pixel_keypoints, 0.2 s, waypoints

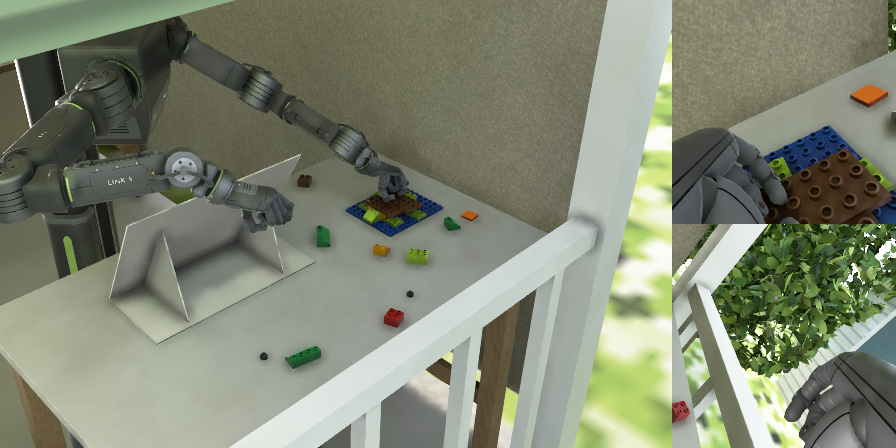R -111 7 1460, 34 79 51, 94 -28 -20, 15, tips 14 20 91, 14 59 91, 5 37 62, -8 34 55, -17 33 50. L 153 -61 2013, 26 93 27, -75 37 -55, 6, tips 16 -26 87, 16 -51 89, 6 -37 60, -8 -34 54, -17 -33 49. Base. Camera 1077, 0 -84 -55

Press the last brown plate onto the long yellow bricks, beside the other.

R416426500431511501451502501t500500500i500500500m500500499r500500499l499500500 L550396501556467499566459502t497508505i497489504m500500503r500499501l500500501 B500500500
